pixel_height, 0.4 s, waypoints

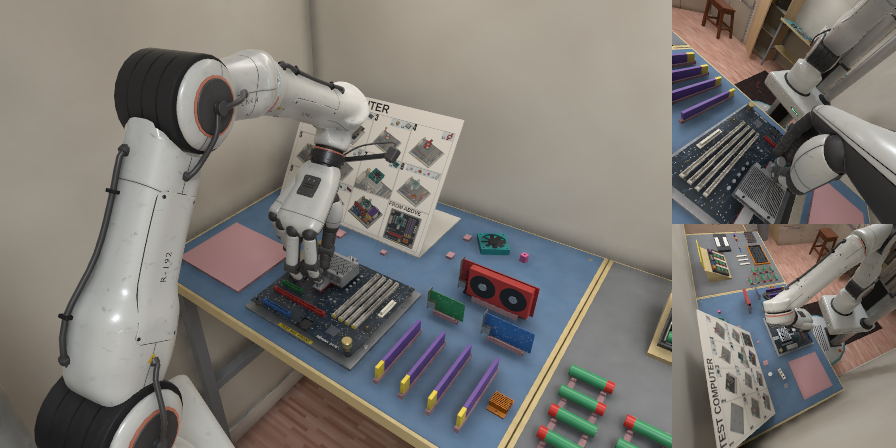R -55 590 733, 0 100 1, -51 1 -86, 18, tips 21 47 177, 34 86 178, 8 88 178, -14 59 80, -31 59 72. Base. Camera 667, -2 56 83, 100 4 0

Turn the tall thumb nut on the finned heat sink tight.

R317266077499400499501t500499500i500501500m501499500r500498511l501497509 B500500500
